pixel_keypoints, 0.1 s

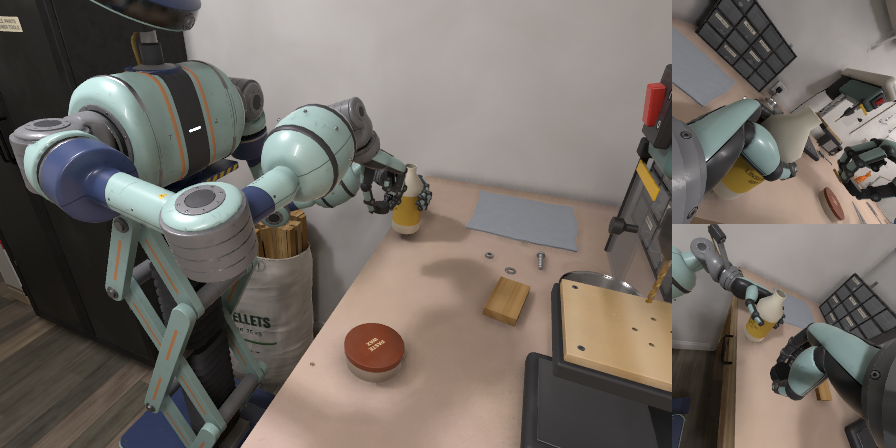R 91 -40 819, 1 88 47, 84 -26 48, 25, tips 16 27 124, 24 67 125, 6 68 125, -10 43 55. L 170 -63 947, -15 57 -81, -99 -6 14, 40, tips 15 -19 123, 21 -76 124, 4 -72 125, -13 -78 121. Camera 529, 0 -87 -49

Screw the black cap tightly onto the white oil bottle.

R539360443531454450542448444t502529490i498485496m500484494r500499500 L566433465553471462572473462t504473495i499516498m500509497r501505499
